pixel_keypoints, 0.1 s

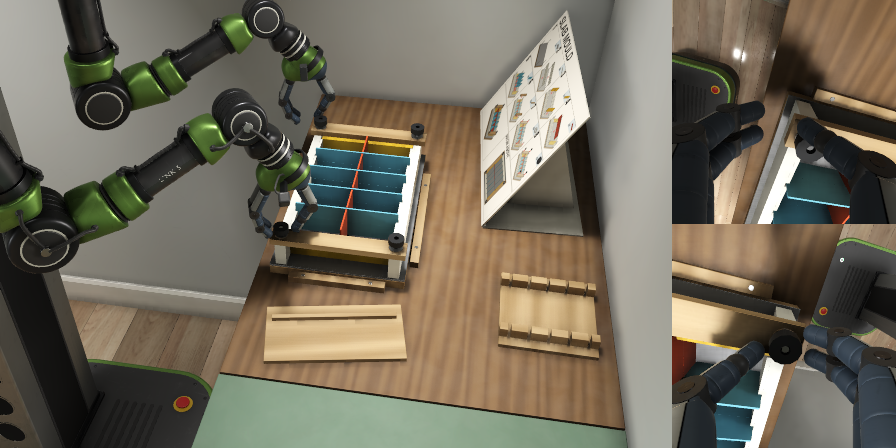R -95 2 1355, -7 77 64, -98 5 -17, 33, tips 0 -25 146, 12 25 147, -12 24 147. L -59 -233 1633, 5 77 64, 100 -6 -1, 27, tips 0 20 144, 12 -24 146, -12 -25 146. Base. Camera 1833, 0 -76 -64

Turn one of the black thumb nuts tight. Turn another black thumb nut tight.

R447417500462499500429501499t500500500i500500500m500500500 L475265491492340491466342492t500507501i500500500m500501500
